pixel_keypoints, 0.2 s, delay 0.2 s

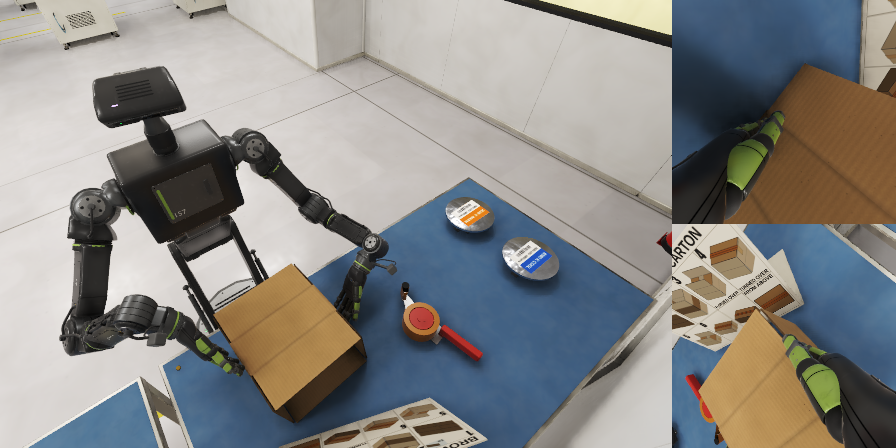R -220 251 811, 85 -18 49, 7 97 23, 23, tips 56 104 74, 26 141 101, 5 144 111, -18 137 105, -40 121 88. L -11 241 1036, -81 41 -42, -16 -84 -51, 28, tips 55 -104 74, 27 -141 100, 3 -153 103, -18 -139 103, -39 -121 87. Base. Camera 1851, -3 -66 -75

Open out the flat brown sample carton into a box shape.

R383659552432623547434643546t500500500i501502497m497499500r500506494l500501497 L532597511501611502501625496t501500499i500498497m500507507r501495495l499498497 B500500500
